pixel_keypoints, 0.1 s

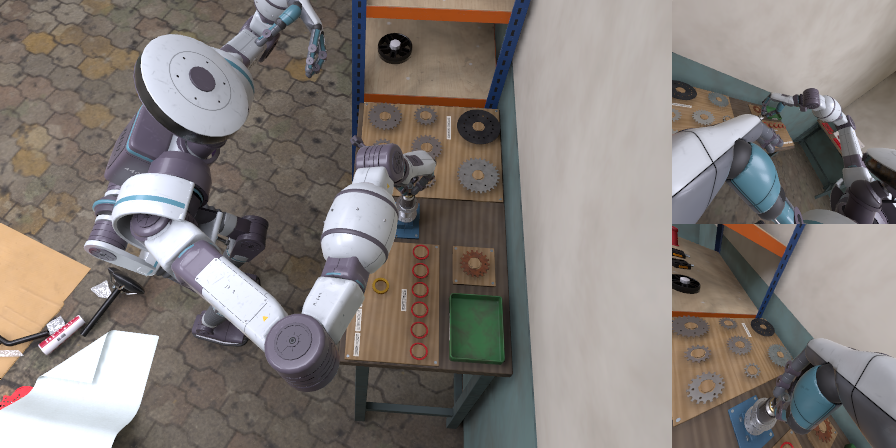R 186 -93 1597, 1 47 88, 86 -45 23, 2, tips 21 42 152, 34 66 154, 9 63 152. L -124 -421 1587, -51 85 -9, -86 -51 7, 119, tips 21 14 152, 30 -130 154, 6 -130 154. Base. Camera 2341, -2 -48 -88

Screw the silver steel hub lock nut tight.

R578401500570441501577440498t503528489i496486494m499492496 L474187500t500500500i500500500m500500500 B500500500
